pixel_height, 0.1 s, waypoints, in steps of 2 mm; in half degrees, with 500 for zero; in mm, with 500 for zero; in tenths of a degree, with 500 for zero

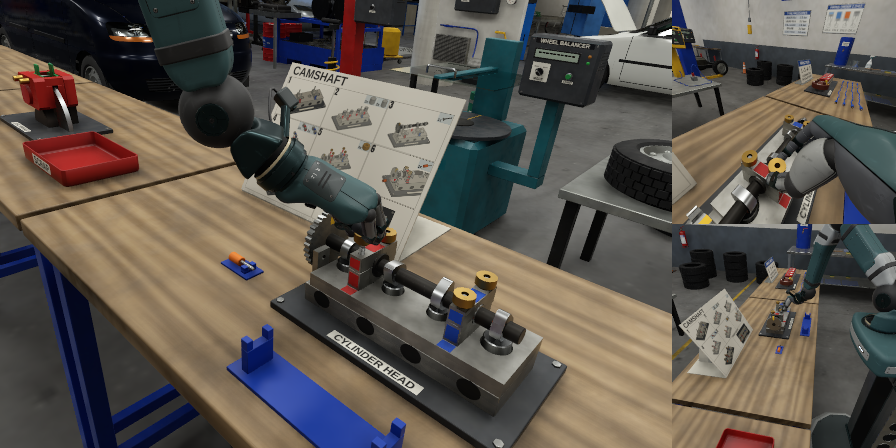R 54 286 544, 32 81 49, 84 -1 -54, 9, tips 16 30 124, 16 63 126, 6 45 63. Base. Camera 1279, 3 45 89, 100 -7 0

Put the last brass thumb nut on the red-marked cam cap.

R361235494501499500491t502516495i502483495m500500500 B500500500
